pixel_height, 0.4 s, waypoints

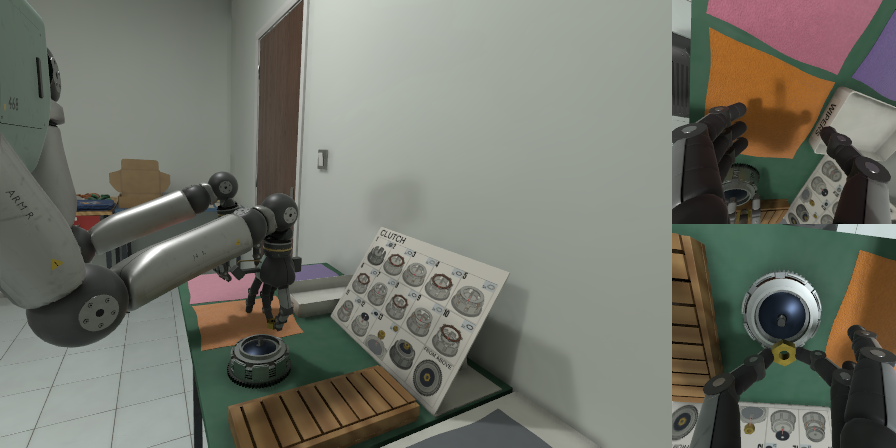R -110 350 682, -1 100 0, -61 -1 79, 22, tips 0 -20 145, 23 78 145, 0 19 147, -23 78 145. L -248 324 924, 19 98 9, 71 -20 68, 86, tips 0 52 145, 23 -50 146, 0 -51 146, -23 -51 147. Base. Camera 458, 1 19 98, 100 -7 0

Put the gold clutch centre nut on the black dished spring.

R266322102500500500485t500510497i500500500m500485495r500500500 L240266134500500500501t500501500i500500500m500500500r500500500 B500500500
